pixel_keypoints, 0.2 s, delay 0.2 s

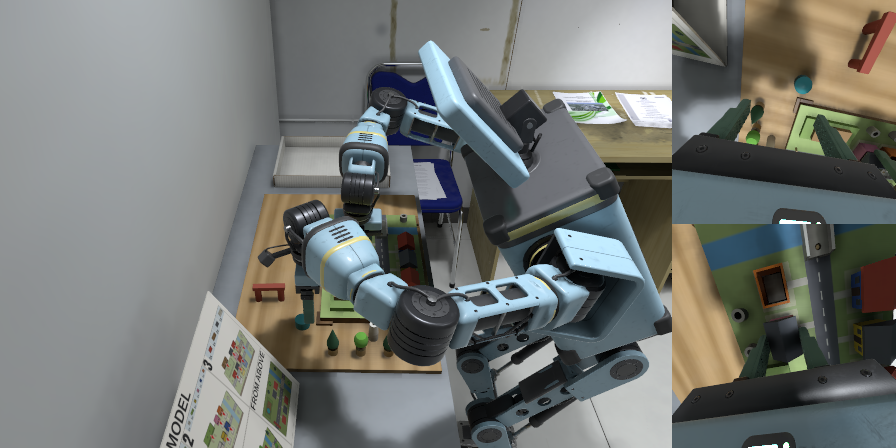R 53 60 1382, 2 66 75, 100 0 -3, 41. L -53 162 1168, 1 80 60, 3 -60 80, 89. Base. Camera 952, -1 -80 -60

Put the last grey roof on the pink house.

R521490504509537503530537503 L472548500
